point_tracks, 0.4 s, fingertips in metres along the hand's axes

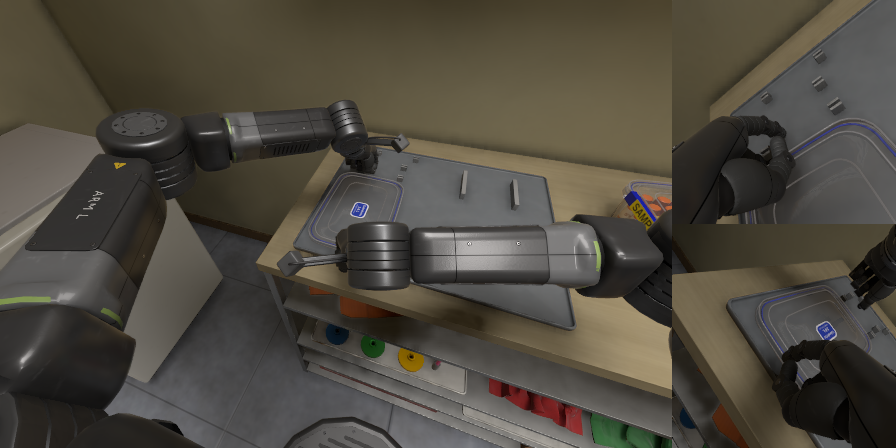R 27 92 520, 3 68 73, -10 -73 68, 0, tips 33 78 95, 29 110 122, 5 40 64, -10 37 59, -22 38 54. L 70 -114 705, 3 67 74, -33 70 -63, 0, tips 33 -78 95, 29 -110 121, 6 -40 64, -10 -38 59, -22 -38 55. Base. Head 19 43. Camera 1335, -3 -67 -74
0: (350.1, 229.8, 0.432)
1: (350.0, 276.3, 0.514)
2: (348.6, 267.3, 0.527)
3 thumb: (0.033, 0.078, 0.095)
4 index: (0.029, 0.110, 0.122)
5 middle: (0.005, 0.040, 0.064)
6 ring: (-0.010, 0.037, 0.059)
7 little: (-0.022, 0.038, 0.054)
10: (365.0, 135.9, 0.616)
11: (361.5, 180.9, 0.698)
12: (363.6, 176.2, 0.711)
13 thumb: (0.033, -0.078, 0.095)
14 index: (0.029, -0.110, 0.121)
15 middle: (0.006, -0.040, 0.064)
16 ring: (-0.010, -0.038, 0.059)
17 little: (-0.022, -0.038, 0.055)
base: (0.000, 0.000, 0.000)
head: (0.340, 0.751)

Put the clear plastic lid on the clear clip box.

0: (350.8, 236.4, 0.452)
1: (350.6, 279.9, 0.534)
2: (349.2, 271.1, 0.547)
3 thumb: (0.033, 0.079, 0.095)
7 little: (-0.021, 0.038, 0.054)
10: (363.9, 146.6, 0.631)
11: (360.6, 189.4, 0.713)
12: (362.7, 184.7, 0.726)
15 middle: (0.006, -0.040, 0.065)
16 ring: (-0.009, -0.038, 0.060)
17 little: (-0.022, -0.038, 0.054)
